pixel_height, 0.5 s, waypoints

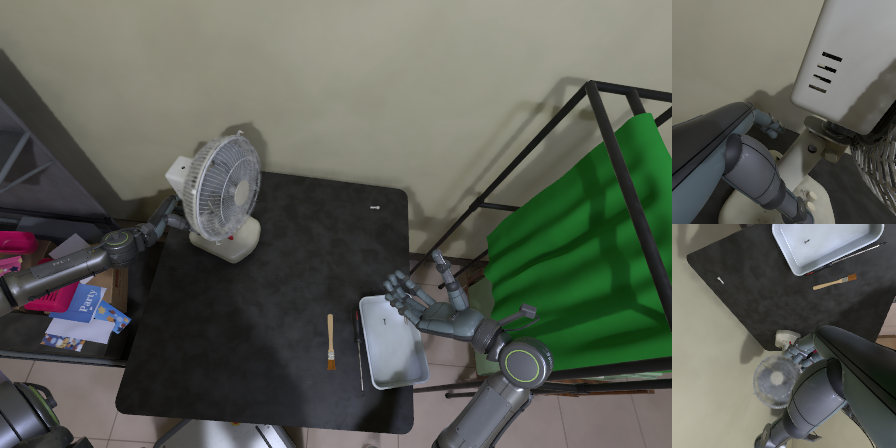R 249 663 248, -58 -18 80, -29 96 0, 114, tips 18 -13 146, 25 125 148, 5 125 149, -15 125 144, -33 123 123. L -272 976 510, 84 49 24, 27 1 -96, 114, tips 18 13 147, 28 -124 148, 8 -124 149, -12 -48 79, -25 -47 71. Camera 1097, 11 88 45, 99 -12 0

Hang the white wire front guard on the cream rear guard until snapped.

R415268434t500500500i500500500m500500500r500500500l500501500 L183215143498489503500t500499501i500500500m500500500r500500500l500500500
